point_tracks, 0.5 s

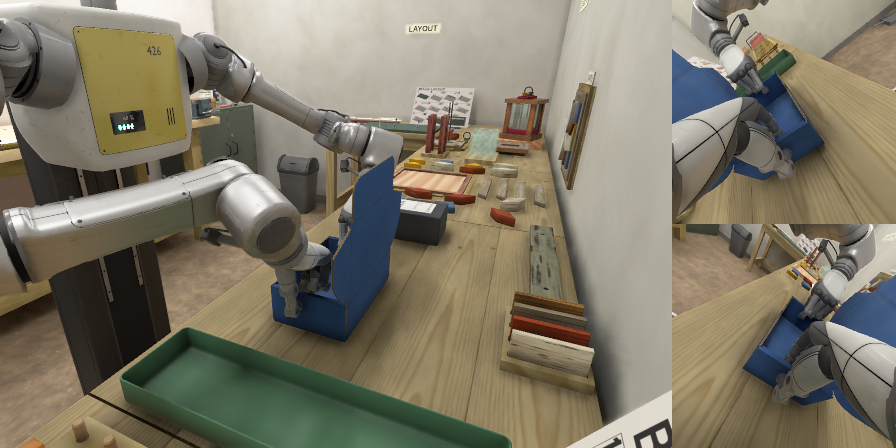R -55 133 637, 1 91 42, 42 -39 82, 0, tips 18 39 122, 19 60 123, 7 48 68, -12 46 60. L 35 63 814, -2 94 34, 42 -30 86, 0, tips 18 -41 122, 20 -62 123, 7 -49 67, -11 -46 61. Base. Camera 407, 0 -93 -37
0: (297.5, 239.4, 0.587)
1: (298.5, 308.2, 0.629)
2: (304.5, 301.4, 0.645)
3: (0.018, 0.039, 0.122)
4: (0.019, 0.060, 0.123)
5: (0.007, 0.048, 0.068)
6: (-0.012, 0.046, 0.060)
10: (353.9, 197.7, 0.773)
11: (353.6, 251.4, 0.822)
12: (349.9, 254.9, 0.805)
13: (0.018, -0.041, 0.122)
14: (0.020, -0.062, 0.123)
15: (0.007, -0.049, 0.067)
16: (-0.011, -0.046, 0.061)
base: (0.000, 0.000, 0.000)

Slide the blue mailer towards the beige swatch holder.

0: (297.8, 239.2, 0.590)
1: (298.6, 307.8, 0.632)
2: (304.6, 301.1, 0.649)
3: (0.020, 0.053, 0.116)
4: (0.021, 0.051, 0.119)
10: (353.7, 197.1, 0.776)
11: (353.4, 250.8, 0.825)
12: (349.6, 254.3, 0.807)
13: (0.019, -0.051, 0.118)
14: (0.021, -0.053, 0.118)
15: (0.007, -0.049, 0.068)
16: (-0.011, -0.046, 0.060)
base: (0.001, -0.002, 0.000)
